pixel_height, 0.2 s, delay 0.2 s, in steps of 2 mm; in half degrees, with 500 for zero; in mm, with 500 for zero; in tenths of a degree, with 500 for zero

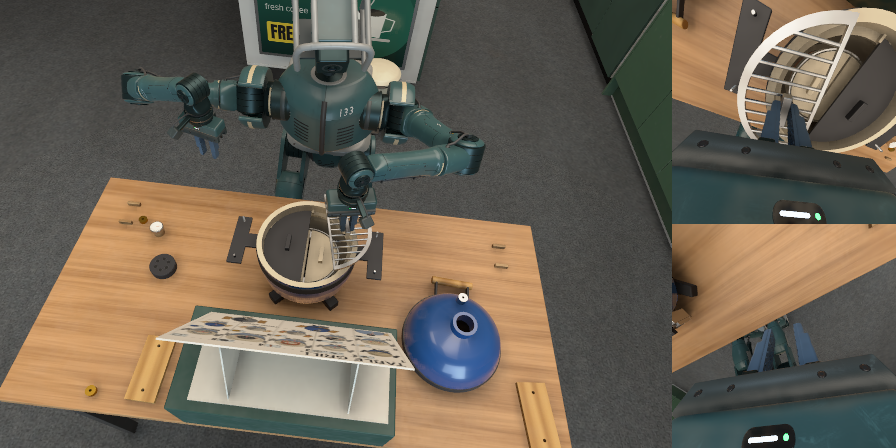R -304 880 818, -1 100 -1, -93 0 36, 28. L 75 867 576, -1 100 -1, -99 -1 -12, 12. Base. Camera 1879, 5 83 56, 100 -5 0

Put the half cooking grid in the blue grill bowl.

R208151499500500500500 L328235498499524500489 B500500500
